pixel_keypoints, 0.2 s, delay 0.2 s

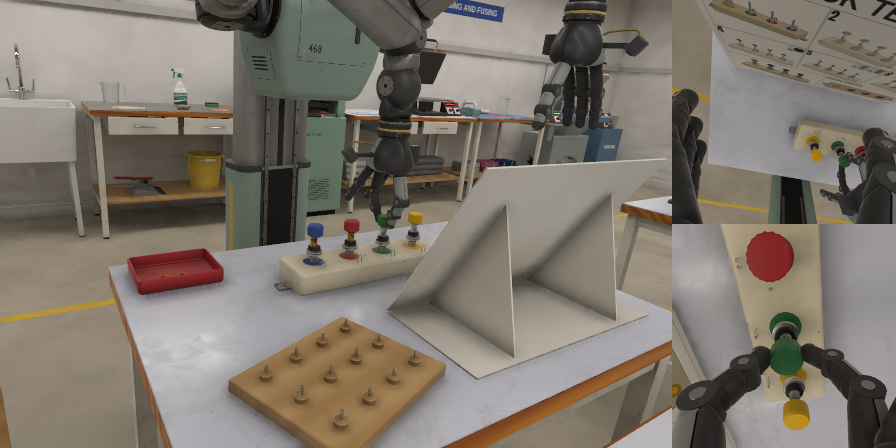R 92 -15 882, -7 95 31, -46 -30 83, 22, tips 0 -19 146, 23 104 128, 0 21 148, -23 104 128. L 375 -174 782, -7 95 31, -76 15 -63, 126, tips 0 76 145, 23 -74 147, 0 -74 147, -23 -74 147. Base. Camera 357, 7 -95 -30

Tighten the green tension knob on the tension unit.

R554391504545489510550484497t500514495i500500500m500481494r500500500 L739228500702343500742342500 B500500500
